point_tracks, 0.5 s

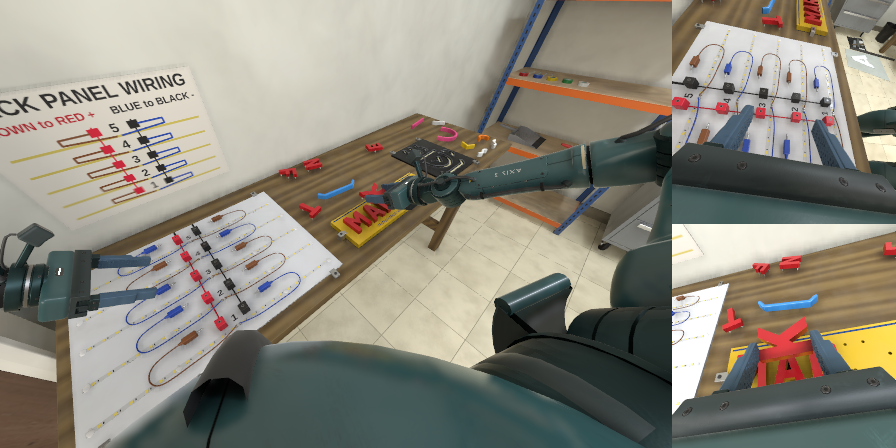R 122 -91 654, -60 -8 80, 72 -50 49, 66. L -372 102 436, 64 8 76, 59 57 -56, 77. Base. Head -20 46. Camera 505, 0 -70 -72
0: (412.7, 190.7, 0.558)
1: (367.2, 198.5, 0.633)
2: (385.7, 185.8, 0.675)
10: (43.2, 283.4, 0.345)
11: (147.1, 294.4, 0.409)
12: (141.4, 259.0, 0.463)
base: (0.000, 0.000, 0.000)
head: (-0.356, 0.798)

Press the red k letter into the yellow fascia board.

0: (409.7, 192.3, 0.555)
1: (369.2, 192.6, 0.646)
2: (389.7, 184.8, 0.673)
10: (43.6, 283.7, 0.345)
11: (147.3, 294.7, 0.409)
12: (141.5, 259.3, 0.464)
